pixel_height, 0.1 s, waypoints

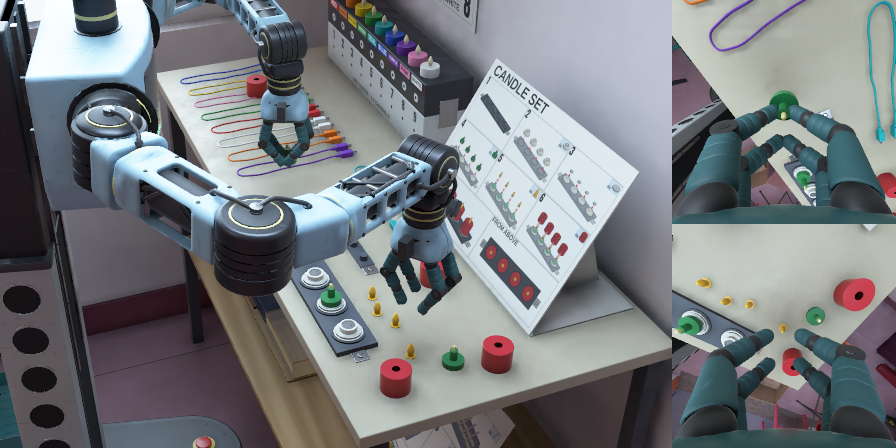R 122 905 1160, 0 100 0, 80 0 -60, 20, tips 18 -18 131, 19 19 131, -19 18 131, -19 -18 131. L -90 915 1584, 0 100 1, 100 0 -9, 6, tips 19 11 130, 19 -12 130, -19 -6 129, -19 5 129. Base. Camera 1015, 0 56 83, 100 0 0

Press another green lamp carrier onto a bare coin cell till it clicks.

R418294110501499500499t500500500i500499500m500500500r500500500 L296186105500500500494t500491496i500514493m500510495r500490495 B500500500
